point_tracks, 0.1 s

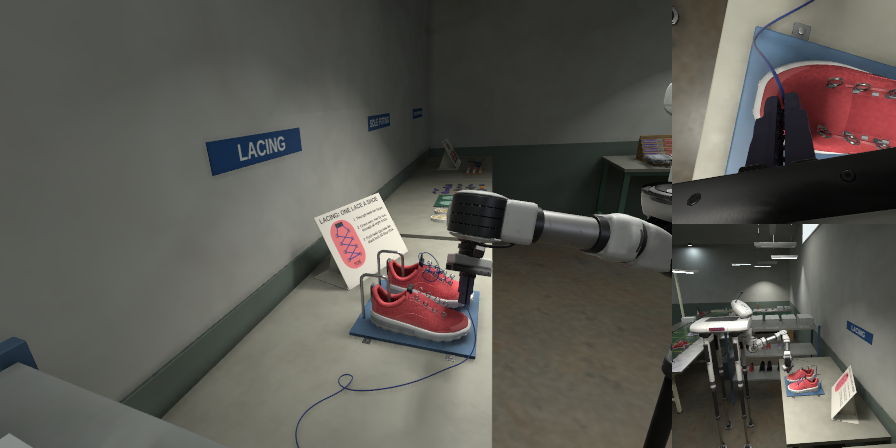R 352 208 931, -17 98 -9, -98 -18 -9, 4. Base. Camera 639, -9 -94 -32
0: (469.0, 255.3, 0.942)
1: (467.3, 299.3, 0.932)
2: (459.1, 297.9, 0.930)
base: (0.000, 0.000, 0.000)

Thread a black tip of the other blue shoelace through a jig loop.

0: (463.0, 256.8, 0.942)
1: (456.6, 300.1, 0.931)
2: (449.3, 298.1, 0.932)
